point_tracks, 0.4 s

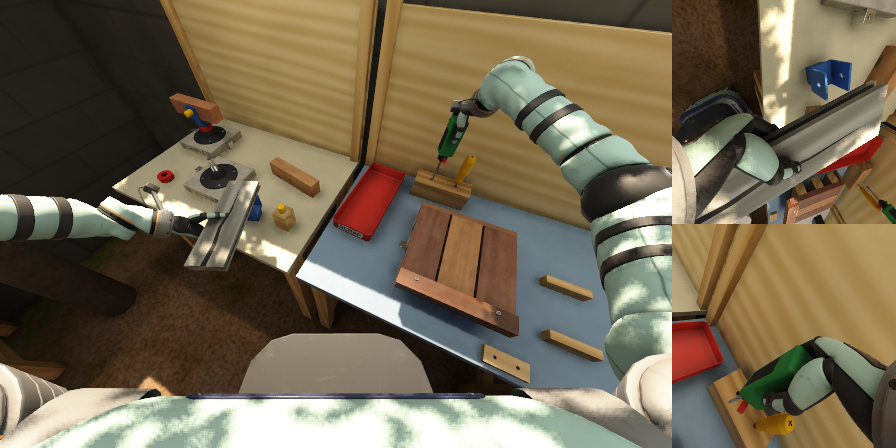R 334 -253 642, -2 59 80, 13 -80 59, 36, tips 13 14 104, 18 63 105, 4 63 105. L -285 -11 581, 93 -29 23, 1 -61 -79, 15, tips 13 -25 104, 19 -53 105, 4 -53 105. Base. Head 0 52. Camera 1457, 0 -58 -82
0: (473.2, 89.8, 0.545)
1: (453.6, 140.4, 0.625)
2: (450.1, 129.4, 0.658)
3: (0.013, 0.014, 0.104)
4: (0.018, 0.063, 0.105)
5: (0.004, 0.063, 0.105)
10: (174.6, 232.6, 0.553)
11: (222.6, 214.4, 0.567)
12: (227.8, 222.9, 0.595)
13: (0.013, -0.025, 0.104)
14: (0.019, -0.053, 0.105)
15: (0.004, -0.053, 0.105)
base: (0.000, 0.000, 0.000)
head: (-0.001, 0.908)

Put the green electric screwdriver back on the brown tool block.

0: (472.7, 86.2, 0.562)
1: (451.8, 134.0, 0.648)
2: (452.2, 126.7, 0.671)
3: (0.016, 0.046, 0.093)
4: (0.017, 0.041, 0.099)
5: (0.003, 0.053, 0.102)
10: (174.4, 232.5, 0.553)
11: (223.5, 216.1, 0.573)
12: (226.5, 221.0, 0.589)
13: (0.017, -0.053, 0.091)
14: (0.016, -0.030, 0.094)
15: (0.004, -0.044, 0.101)
head: (0.001, 0.906)
